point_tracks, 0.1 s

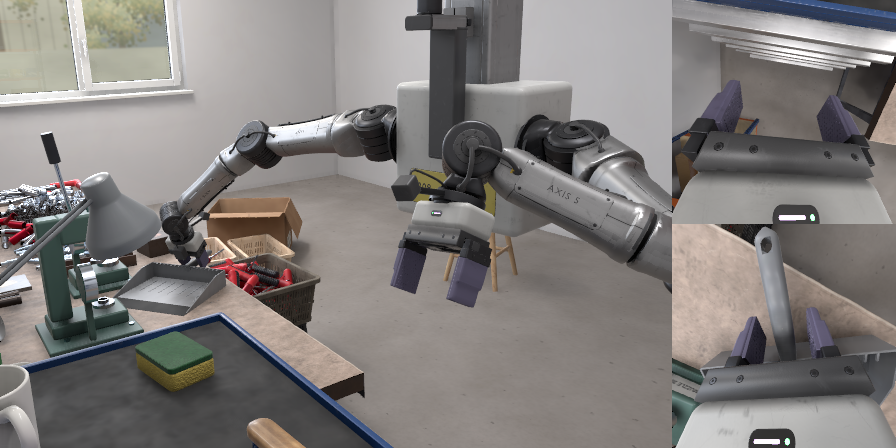R -414 110 1855, 18 72 67, 94 7 -33, 52. L 118 77 776, -30 95 -12, -54 -6 84, 94. Base. Camera 660, -3 -96 -28
0: (179.6, 231.2, 1.775)
1: (183.2, 259.3, 1.867)
2: (204.4, 261.6, 1.843)
10: (458.3, 194.1, 0.791)
11: (402.0, 279.7, 0.824)
12: (464.6, 293.4, 0.729)
base: (0.000, 0.000, 0.000)

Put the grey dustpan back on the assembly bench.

0: (174.7, 220.8, 1.751)
1: (172.8, 249.3, 1.849)
2: (206.1, 252.7, 1.812)
10: (458.2, 194.0, 0.791)
11: (401.9, 279.7, 0.824)
12: (464.5, 293.4, 0.729)
